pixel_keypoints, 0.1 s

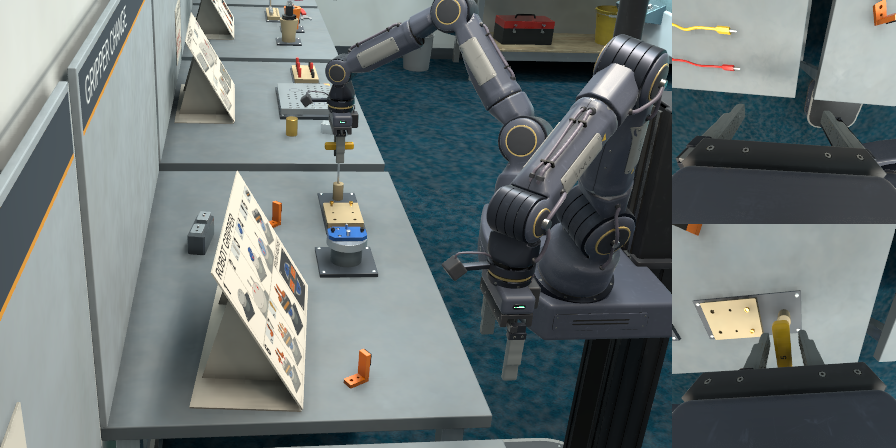R 8 -177 2190, -3 91 42, -11 -42 90, 40. L 244 187 1282, -5 90 43, -11 -44 89, 110. Base. Camera 921, 5 -90 -43

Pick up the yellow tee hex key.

R504329500502398508502394492 L670580500648649500672721500 B500500500
